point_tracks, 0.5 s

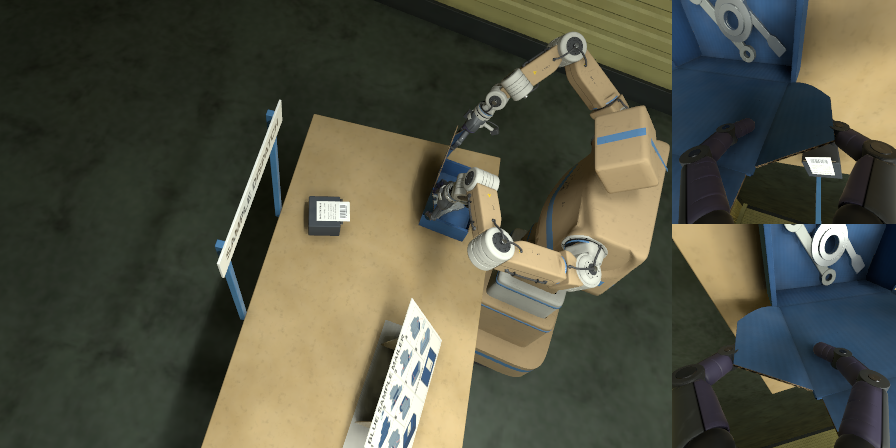R 416 -290 1892, -41 47 78, -42 66 -62, 64, tips 0 -41 141, 0 40 141. L 314 -72 1778, -25 14 96, -32 92 -22, 64, tips 0 41 141, 0 -39 141. Base. Camera 2525, 6 -45 -89
0: (475.2, 118.4, 1.799)
1: (457.6, 133.2, 1.919)
2: (450.7, 146.8, 1.866)
3: (0.000, -0.041, 0.141)
4: (0.000, 0.040, 0.141)
10: (447.4, 194.0, 1.663)
11: (427.2, 212.7, 1.768)
12: (434.5, 189.4, 1.787)
13: (0.000, 0.041, 0.141)
14: (0.000, -0.039, 0.141)
base: (0.000, 0.000, 0.000)

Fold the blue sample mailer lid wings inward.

0: (478.4, 125.6, 1.781)
1: (464.8, 142.5, 1.902)
2: (449.6, 149.2, 1.854)
10: (455.9, 188.1, 1.667)
11: (440.0, 209.6, 1.774)
12: (436.0, 184.7, 1.787)
13: (0.000, 0.040, 0.140)
14: (0.000, -0.040, 0.142)
